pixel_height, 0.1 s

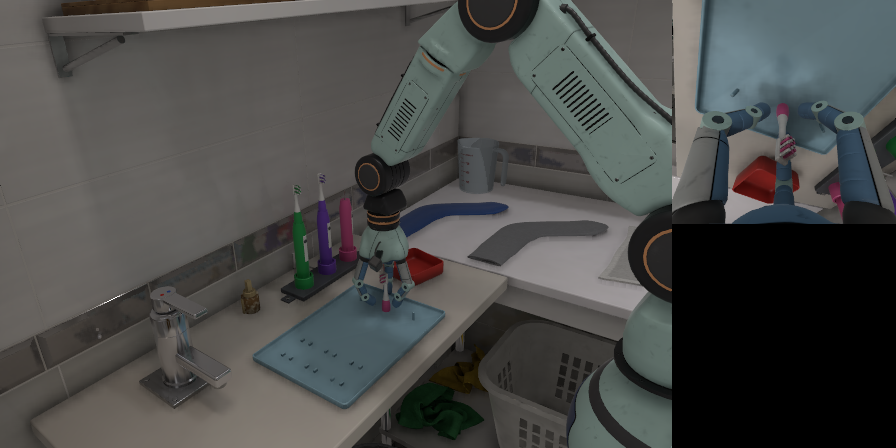R 63 538 889, 0 100 0, -72 0 70, 37, tips 0 -27 147, 23 13 147, -23 13 147. Base. Camera 573, -2 39 92, 100 6 0

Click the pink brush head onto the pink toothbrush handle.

R384294035500500500498t500504500i498499500m502499500 B500500500
